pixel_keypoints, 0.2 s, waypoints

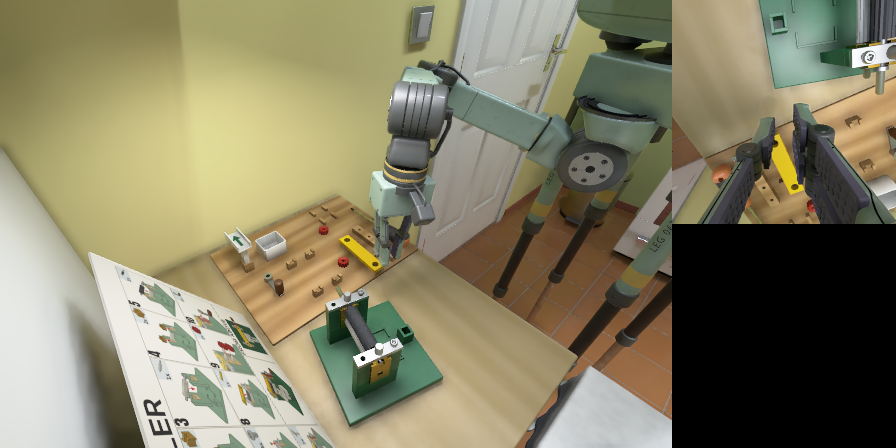R 95 46 570, -5 80 60, -97 12 -23, 16. Base. Camera 532, -1 -78 -62

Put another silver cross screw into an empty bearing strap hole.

R568446541561527538547535524 B500500500
